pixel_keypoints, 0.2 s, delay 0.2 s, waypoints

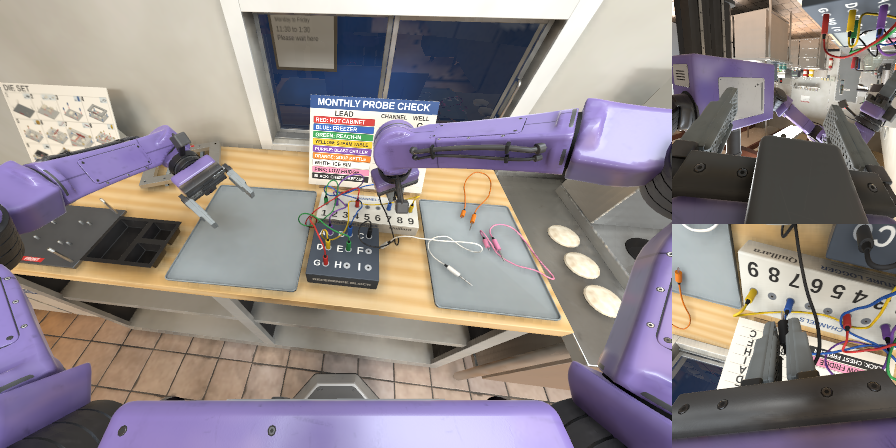R 153 -79 607, 22 29 93, -94 32 12, 12. L -236 -40 514, 74 66 -7, 64 -68 37, 94. Base. Head 0 52. Camera 595, 0 -62 -78

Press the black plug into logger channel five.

R536449635537462624529461620 L357420500414449501374499502 B500500500 E500499
